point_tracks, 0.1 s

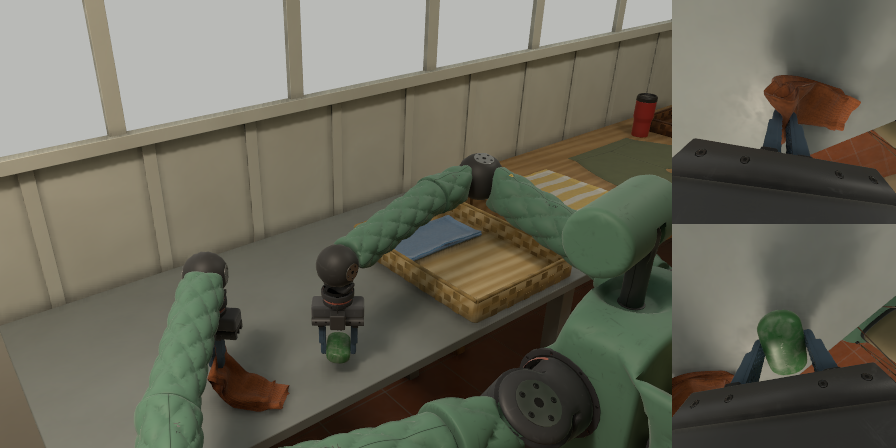R 6 271 1403, 1 89 45, 100 0 -3, 54. L -246 282 1315, 2 89 46, 99 5 -14, 7. Base. Camera 932, -2 -89 -46
0: (336.9, 300.5, 1.349)
1: (320.8, 345.8, 1.405)
2: (354.4, 346.1, 1.402)
10: (209.5, 311.4, 1.260)
11: (222.3, 360.0, 1.313)
12: (209.5, 358.9, 1.317)
base: (0.000, 0.000, 0.000)

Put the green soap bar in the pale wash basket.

0: (336.8, 287.6, 1.333)
1: (322.7, 334.1, 1.389)
2: (352.4, 334.3, 1.387)
10: (209.5, 311.5, 1.260)
11: (221.9, 360.0, 1.313)
12: (209.9, 359.0, 1.317)
